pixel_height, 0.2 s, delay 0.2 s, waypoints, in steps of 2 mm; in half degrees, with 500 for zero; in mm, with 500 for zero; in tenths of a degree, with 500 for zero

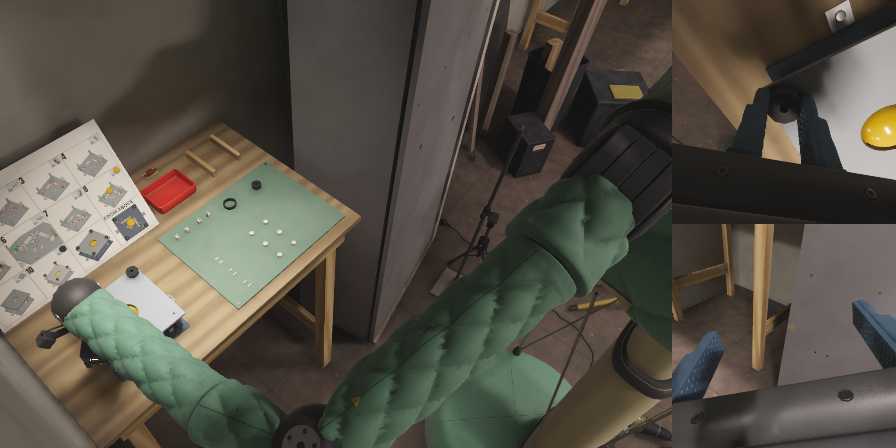R 548 1290 892, -97 14 17, 11 -34 93, 110. L -417 1044 487, 1 100 0, -15 0 99, 25. Base. Camera 1983, 2 78 63, 100 -3 0

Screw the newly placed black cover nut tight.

R515266346501499500500 L114356469500499500508 B500500500
